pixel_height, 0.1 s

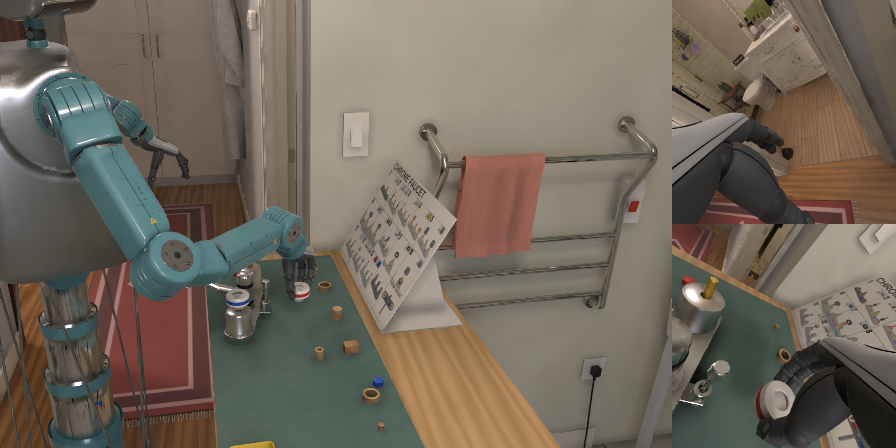R -69 700 1275, 1 100 1, 40 -1 92, 41, tips 15 18 125, 24 74 126, 6 74 126. L -467 617 1752, 0 100 0, -71 0 -71, 96, tips 15 12 123, 21 -106 124, 4 -106 125. Base. Camera 780, 1 39 92, 100 -2 0

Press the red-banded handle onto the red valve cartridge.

R284269108500491500485t501509499i499496500m500495499 L167178162 B500500500
